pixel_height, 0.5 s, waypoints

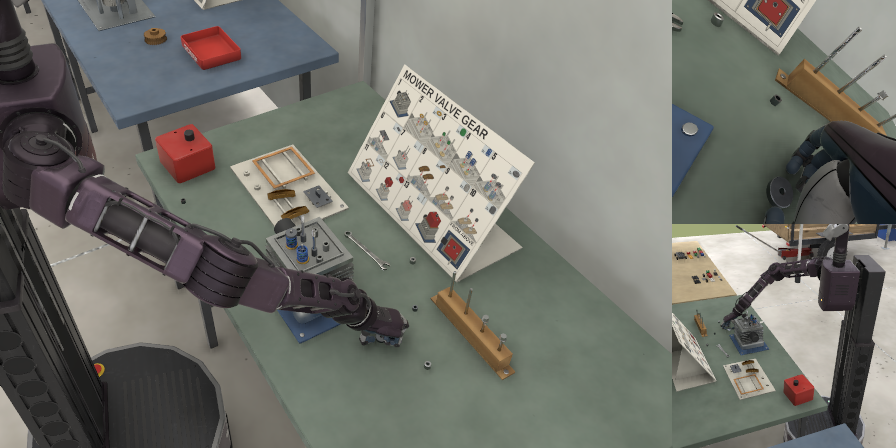R 103 1083 774, 1 100 -1, 96 -1 26, 20, tips 13 16 90, 14 61 91, 5 37 62, -8 34 56, -18 33 50. Base. Camera 1080, 1 70 71, 100 -1 0

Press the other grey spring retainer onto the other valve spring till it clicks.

R381339000500500500493t501505500i500496501m500500500r500500500l500499500 B500500500
